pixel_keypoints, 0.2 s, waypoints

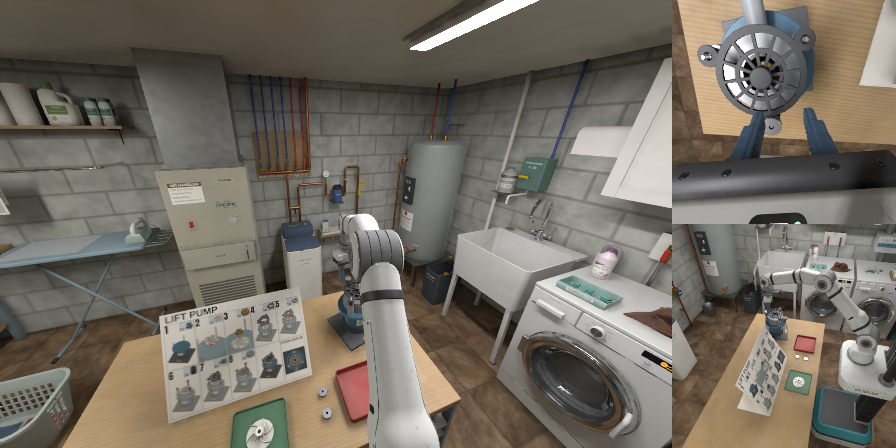R 46 207 891, -1 92 38, -88 18 -44, 42. Base. Camera 780, 0 -92 -39

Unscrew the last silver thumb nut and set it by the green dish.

R512531529519568523505572535 B500500500
